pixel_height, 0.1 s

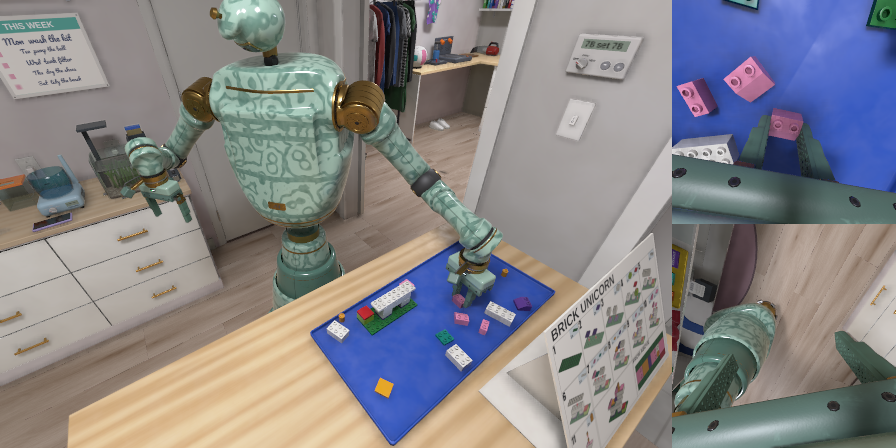R -538 538 796, 1 100 3, -95 0 32, 110. L 320 663 544, 1 100 -1, -46 1 89, 30. Base. Camera 686, -2 60 80, 100 3 0

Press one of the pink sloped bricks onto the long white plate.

R171214148 L461296027500500500490 B500500500
